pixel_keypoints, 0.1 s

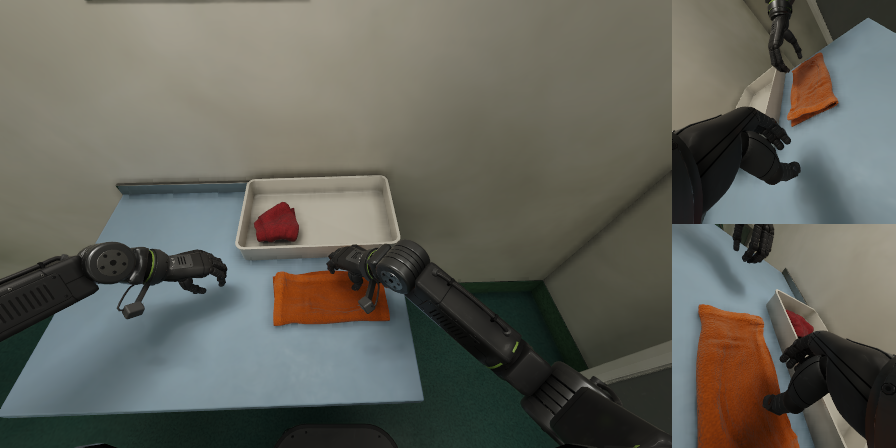R 18 120 662, -7 56 82, -74 -58 33, 49, tips 13 9 104, 18 70 105, 3 70 105, -10 71 102, -23 72 92. L -269 133 635, 8 59 81, -87 44 -23, 26, tips 13 -20 104, 17 -59 105, 4 -59 105, -10 -59 102, -23 -61 91. Base. Head 0 52. Camera 673, 0 -62 -78

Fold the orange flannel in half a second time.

R488542501499593501476574491t500500500i500499500m500501500r500500500l500501500 L347549500364599499386582501t500500500m500500500r500500500l500500500 E499500
